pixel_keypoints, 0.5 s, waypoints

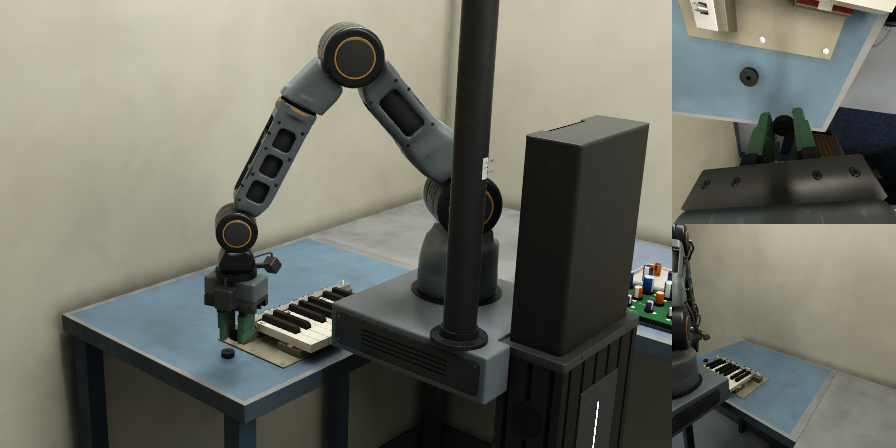R -171 185 1591, -3 95 30, 92 14 -36, 24. Base. Camera 735, 2 -95 -30

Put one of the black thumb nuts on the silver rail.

R400542534396637526406636539
